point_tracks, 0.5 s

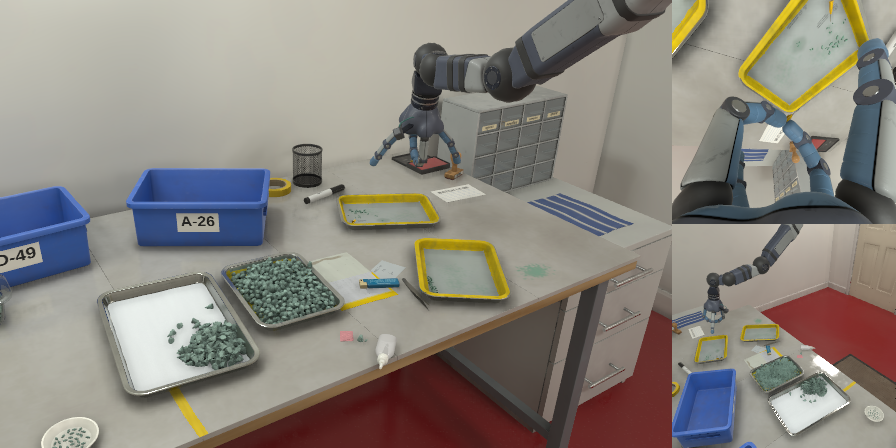R 185 -144 1479, -5 78 62, -11 -62 78, 0, tips 0 -8 133, 99 0 141, 0 9 133, -98 0 140. Base. Camera 1427, 2 -90 -44
0: (421.3, 115.2, 1.404)
1: (415.6, 163.4, 1.471)
2: (413.7, 158.6, 1.487)
3: (0.000, -0.008, 0.133)
4: (0.099, 0.000, 0.141)
5: (0.000, 0.009, 0.133)
6: (-0.098, 0.000, 0.140)
base: (0.000, 0.000, 0.000)

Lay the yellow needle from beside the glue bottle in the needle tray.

0: (419.7, 135.1, 1.424)
1: (414.0, 181.6, 1.491)
2: (412.3, 176.8, 1.507)
3: (0.000, -0.005, 0.131)
5: (0.000, 0.005, 0.130)
